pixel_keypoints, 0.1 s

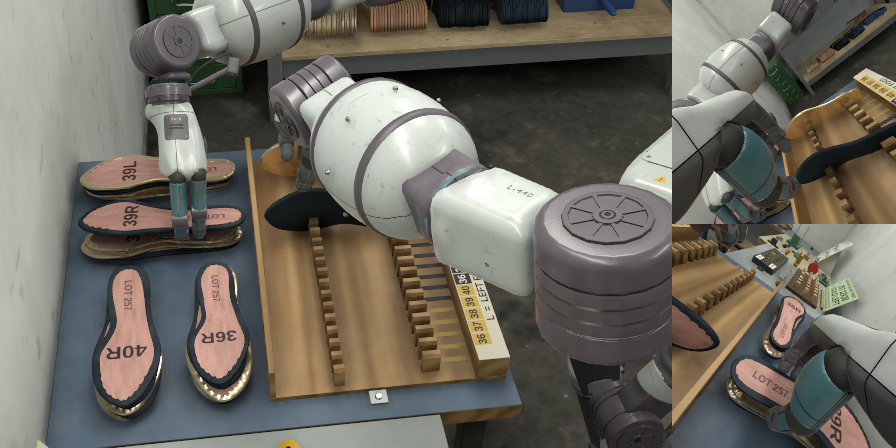R -216 -15 1451, -1 81 59, 13 59 -80, 51, tips 22 21 153, 30 92 154, 6 92 155. L -49 -84 1351, -13 66 74, 15 75 -64, 36, tips 21 -30 153, 30 -86 155, 6 -86 155. Base. Camera 993, 1 -75 -66

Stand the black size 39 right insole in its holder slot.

R353352498359451486360477490t501522497i500486498m500491498 L457350456452464465447412465t500500500i500500500m500500500 B500500500
